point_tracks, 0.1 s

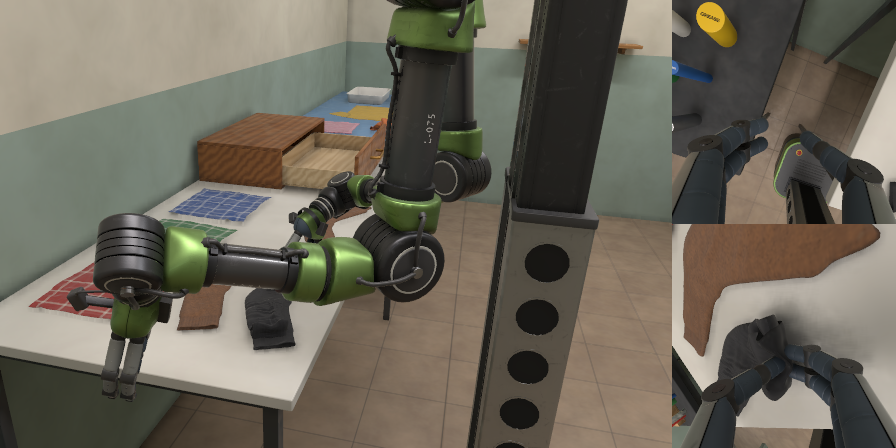R -101 110 1350, -36 93 2, 62 23 75, 0, tips 0 -7 141, 12 9 144, -12 9 144. L -285 211 778, -24 90 35, -3 -37 93, 34, tips 0 26 145, 12 -25 147, -12 -25 147. Base. Camera 642, 3 -93 -37
0: (311.0, 222.2, 1.347)
1: (289.9, 268.4, 1.342)
2: (295.5, 269.8, 1.357)
3: (0.000, -0.007, 0.141)
4: (0.012, 0.009, 0.144)
5: (-0.012, 0.009, 0.144)
10: (137.2, 301.7, 0.736)
11: (133.0, 364.8, 0.803)
12: (120.8, 389.1, 0.753)
13: (0.000, 0.026, 0.145)
14: (0.012, -0.025, 0.147)
15: (-0.012, -0.025, 0.147)
base: (0.000, 0.000, 0.000)

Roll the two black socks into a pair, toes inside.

0: (312.0, 224.1, 1.352)
1: (290.5, 269.9, 1.348)
2: (296.3, 271.3, 1.363)
3: (0.000, 0.013, 0.129)
4: (0.012, -0.009, 0.135)
5: (-0.012, -0.009, 0.135)
10: (137.4, 301.8, 0.735)
11: (133.2, 364.8, 0.803)
12: (120.9, 389.2, 0.753)
